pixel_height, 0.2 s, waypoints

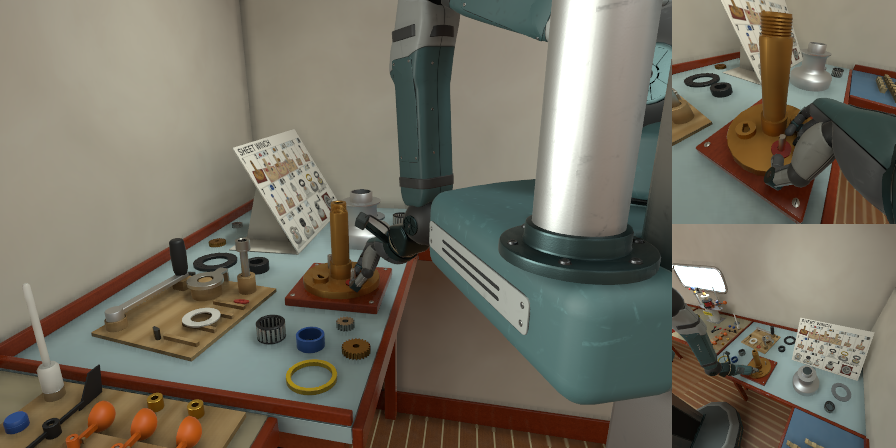R 17 374 812, -58 81 7, 12 0 99, 22, tips 17 21 107, 17 72 108, 6 43 70. Base. Camera 408, -1 30 95, 100 4 0

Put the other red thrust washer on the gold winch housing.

R352279038500500500499t500500500i500500500m500500503
